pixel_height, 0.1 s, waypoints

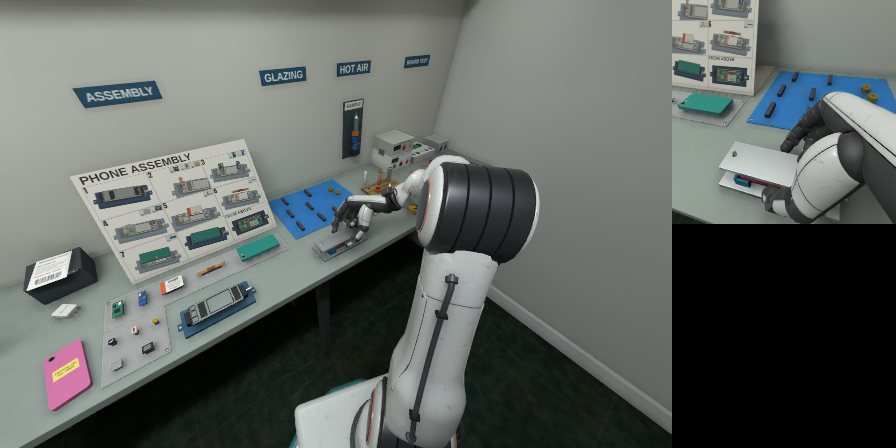R 21 545 577, -49 80 -34, -57 0 82, 34, tips 22 28 176, 21 105 178, 9 62 105, -14 57 94, -30 55 84. Camera 581, 0 65 76, 100 0 0

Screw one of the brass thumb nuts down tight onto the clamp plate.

R341226065500500500494t500504500i500495500m500500499r500500500l500500499
